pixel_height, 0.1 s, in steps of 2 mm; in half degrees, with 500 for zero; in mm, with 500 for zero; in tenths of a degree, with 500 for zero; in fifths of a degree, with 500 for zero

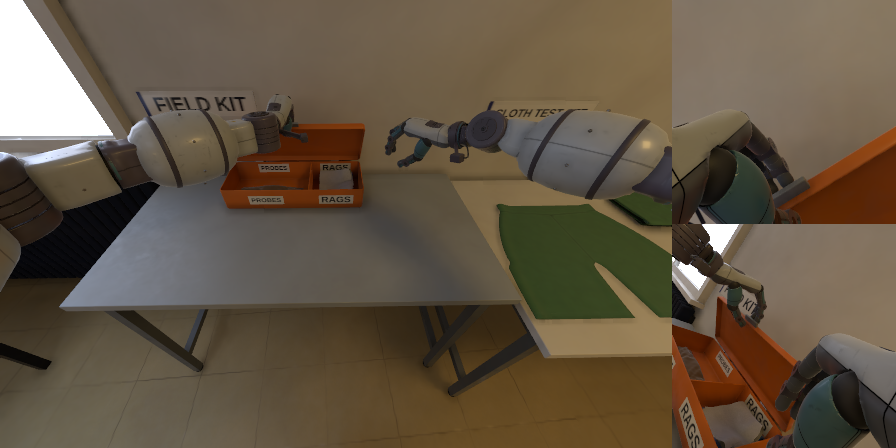R 186 376 671, -36 86 36, -61 -51 61, 30, tips 21 33 154, 30 83 155, 6 83 155. L -160 342 811, 0 73 68, 0 68 -73, 25, tips 21 -35 153, 30 -81 155, 6 -81 155. Base. Head 0 45. Camera 1447, 0 71 71, 100 0 0

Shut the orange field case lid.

R396155535t500500500i500500500m500500500 L287126550500500500499t500500500i500500500m500501500 B500500500
